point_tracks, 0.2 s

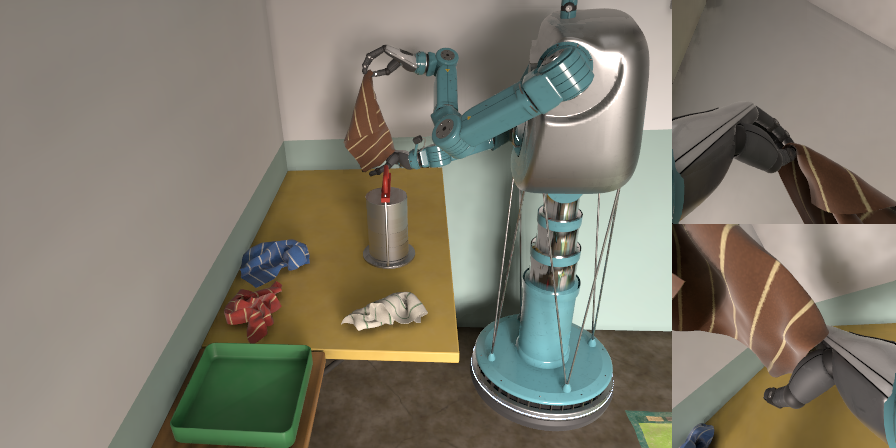R 104 -173 1766, -86 50 -15, -39 -42 82, 44, tips 15 17 124, 21 76 125, 4 77 125. L 93 -440 1618, -82 52 25, 57 71 41, 0, tips 16 -42 122, 21 -56 124, 4 -57 124. Base. Camera 865, -8 -87 -48
0: (399.6, 150.5, 1.784)
1: (372.3, 172.0, 1.740)
2: (363.5, 165.1, 1.793)
3: (0.015, 0.017, 0.124)
4: (0.021, 0.076, 0.125)
5: (0.004, 0.077, 0.125)
10: (402.1, 46.9, 1.588)
11: (369.0, 74.4, 1.622)
12: (365.2, 68.7, 1.613)
13: (0.016, -0.042, 0.122)
14: (0.021, -0.056, 0.124)
15: (0.004, -0.057, 0.124)
base: (0.000, 0.000, 0.000)

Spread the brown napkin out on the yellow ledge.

0: (398.6, 147.7, 1.779)
1: (371.3, 169.2, 1.735)
2: (362.5, 162.4, 1.787)
3: (0.015, 0.018, 0.124)
4: (0.021, 0.077, 0.125)
5: (0.004, 0.076, 0.125)
13: (0.016, -0.047, 0.121)
14: (0.021, -0.051, 0.122)
15: (0.004, -0.055, 0.123)
